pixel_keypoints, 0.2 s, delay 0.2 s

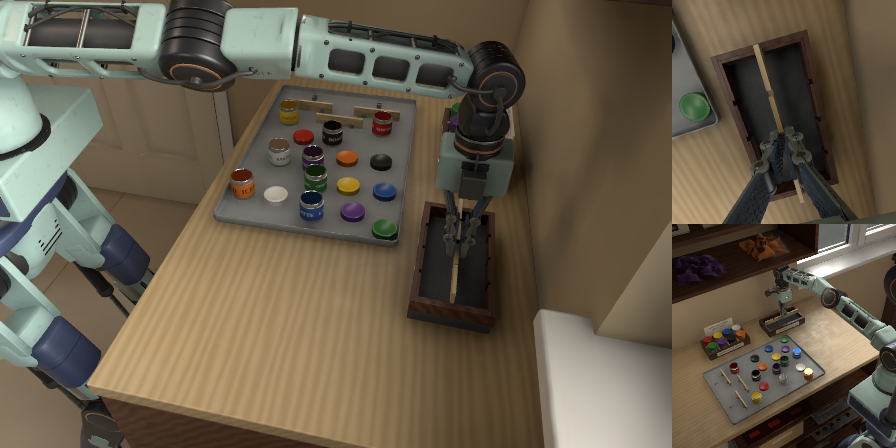R 192 31 795, 2 75 66, 97 14 -18, 5. Base. Camera 637, 3 -73 -69

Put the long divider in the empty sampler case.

R634439501616528500628531501 B500500500
